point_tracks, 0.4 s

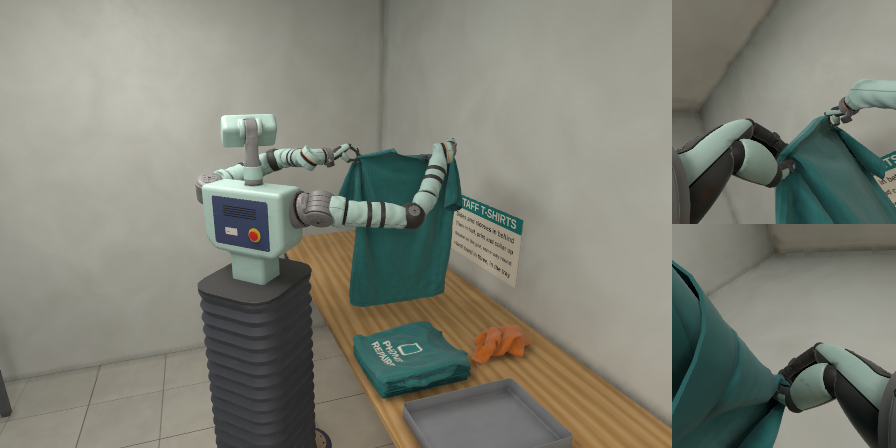R 460 -279 1801, 36 37 86, 28 -92 28, 0, tips 14 36 103, 18 46 105, 3 43 103. L 85 -239 1697, 76 46 46, -42 89 -19, 0, tips 13 -39 102, 19 -47 105, 4 -46 103. Base. Camera 960, -1 -95 -31
0: (445.9, 137.1, 1.698)
1: (449.7, 155.3, 1.798)
2: (450.8, 151.0, 1.804)
3: (0.014, 0.036, 0.103)
4: (0.018, 0.046, 0.105)
5: (0.003, 0.043, 0.103)
10: (333.1, 142.2, 1.642)
11: (356.4, 161.7, 1.695)
12: (358.6, 157.1, 1.699)
13: (0.013, -0.039, 0.102)
14: (0.019, -0.047, 0.105)
15: (0.004, -0.046, 0.103)
base: (0.000, 0.000, 0.000)

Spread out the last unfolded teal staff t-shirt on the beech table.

0: (447.7, 138.2, 1.692)
1: (451.7, 156.2, 1.792)
2: (452.6, 151.8, 1.798)
3: (0.015, 0.050, 0.095)
4: (0.017, 0.032, 0.099)
5: (0.004, 0.041, 0.102)
10: (335.0, 143.6, 1.629)
11: (358.7, 163.0, 1.681)
12: (360.8, 158.4, 1.685)
13: (0.015, -0.051, 0.096)
14: (0.017, -0.035, 0.100)
15: (0.004, -0.043, 0.102)
